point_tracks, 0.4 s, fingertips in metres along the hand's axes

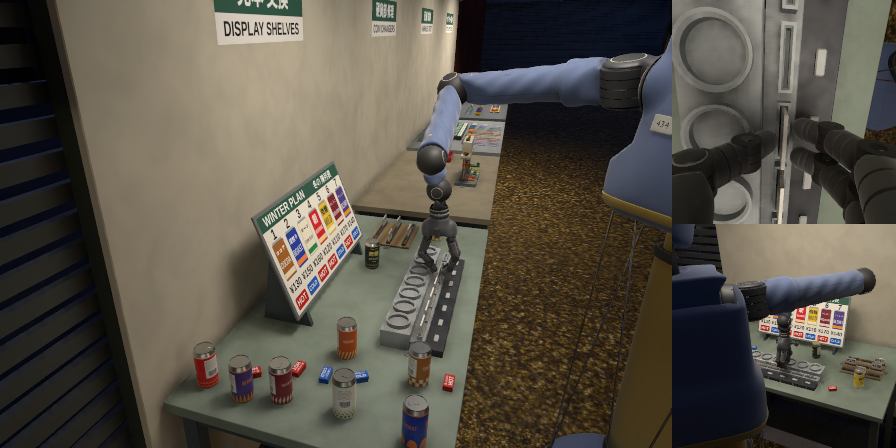R 337 141 1530, 8 93 35, 93 5 -35, 13, tips 0 -18 176, 15 17 177, -15 17 178. Base. Camera 797, -1 -92 -38
0: (438.2, 232.1, 1.488)
1: (433.3, 265.7, 1.536)
2: (443.6, 266.6, 1.524)
3 thumb: (0.000, -0.018, 0.176)
4 index: (0.015, 0.017, 0.177)
5 middle: (-0.015, 0.017, 0.178)
base: (0.000, 0.000, 0.000)

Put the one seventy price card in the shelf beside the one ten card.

0: (437.8, 226.5, 1.485)
1: (432.6, 260.3, 1.534)
2: (443.5, 261.1, 1.522)
3 thumb: (0.000, -0.020, 0.176)
4 index: (0.015, 0.018, 0.178)
5 middle: (-0.015, 0.018, 0.178)
